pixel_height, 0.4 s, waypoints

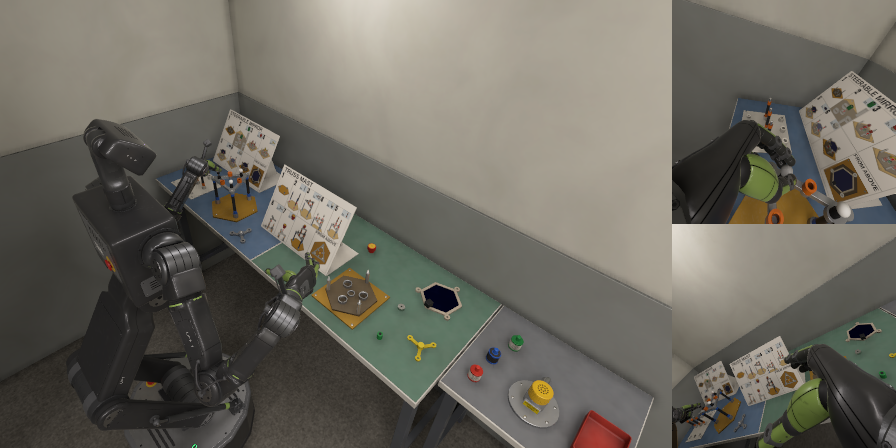R -95 764 769, -48 31 82, 86 0 51, 96, tips 15 -12 123, 21 106 124, 4 106 125, -13 107 122, -28 104 102. L -494 936 1532, 49 63 60, 81 -8 -58, 10, tips 14 -31 124, 23 -53 125, 6 -59 125, -10 -42 60, -21 -40 55. Base. Camera 1141, 3 63 78, 100 -4 0

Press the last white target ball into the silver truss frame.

R288263376500500500500t500500500i500500500r500500500 L216168203495501497490t500495499i500501500m500503499r500500499l500500500 B500500500
